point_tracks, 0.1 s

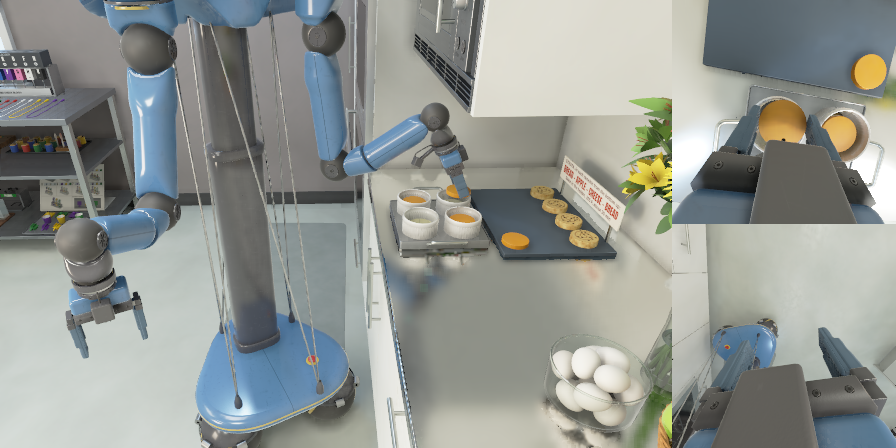R -423 220 900, 1 87 50, -89 24 -40, 94. L 353 -105 1340, 42 79 46, 1 50 -87, 66. Base. Camera 680, -1 -87 -50
0: (96.9, 288.3, 0.840)
1: (144.6, 328.7, 0.922)
2: (80.5, 348.8, 0.877)
10: (446.1, 149.8, 1.285)
11: (462.8, 192.7, 1.303)
12: (455.7, 179.7, 1.377)
base: (0.000, 0.000, 0.000)

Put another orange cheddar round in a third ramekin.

0: (96.9, 288.4, 0.840)
1: (144.7, 328.8, 0.922)
2: (80.6, 348.9, 0.877)
10: (442.3, 152.9, 1.295)
11: (458.7, 195.2, 1.314)
12: (452.0, 182.5, 1.386)
